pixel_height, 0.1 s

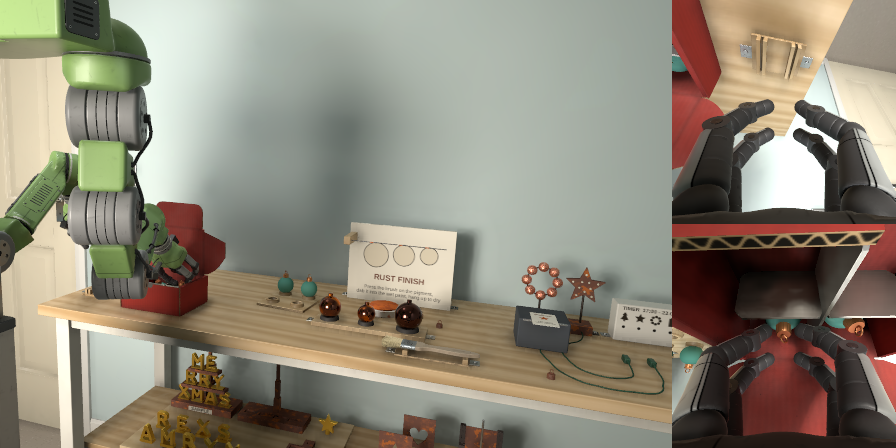R -421 403 1406, 19 74 64, -96 0 28, 23, tips 19 -20 147, 18 19 146, -18 19 146, -18 -19 146. L -686 314 1432, 6 87 49, -99 0 12, 21, tips 18 19 147, 18 -19 146, -18 -19 147, -18 19 147. Base. Camera 477, 1 16 99, 100 -5 0

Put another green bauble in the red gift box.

R182275081500500500499t500500500i500501500m500500500r500501500 L094240163500500500501i500500500m500500500r500500500 B500500500
